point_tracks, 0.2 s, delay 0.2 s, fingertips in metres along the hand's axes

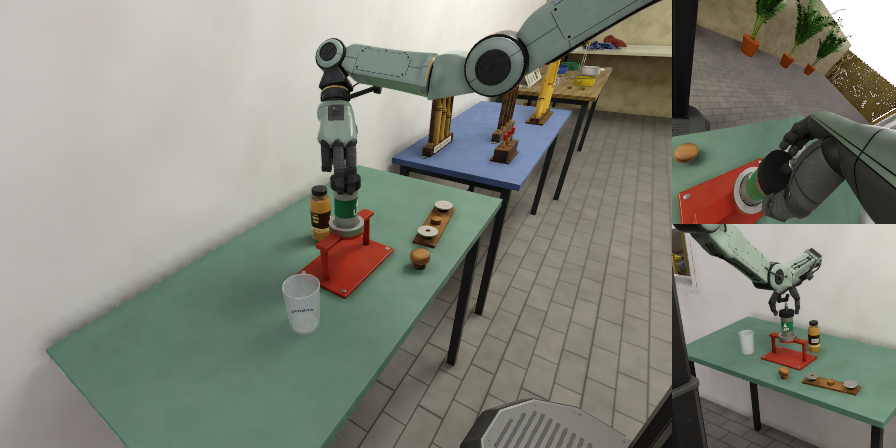R 21 -104 827, 3 86 51, -3 51 -86, 75, tips 20 9 149, 31 103 150, 8 103 150, -13 48 79. Camera 1401, -3 -85 -52
0: (343.3, 123.7, 0.766)
1: (344.7, 168.6, 0.868)
2: (344.3, 185.8, 0.787)
3 thumb: (0.020, 0.009, 0.149)
4 index: (0.031, 0.103, 0.150)
5 middle: (0.008, 0.103, 0.150)
6 ring: (-0.013, 0.048, 0.079)

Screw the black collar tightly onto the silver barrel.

0: (343.2, 124.2, 0.766)
1: (345.1, 169.8, 0.864)
2: (343.8, 185.2, 0.791)
3 thumb: (0.020, 0.013, 0.149)
4 index: (0.031, 0.098, 0.150)
5 middle: (0.008, 0.098, 0.150)
6 ring: (-0.013, 0.048, 0.080)
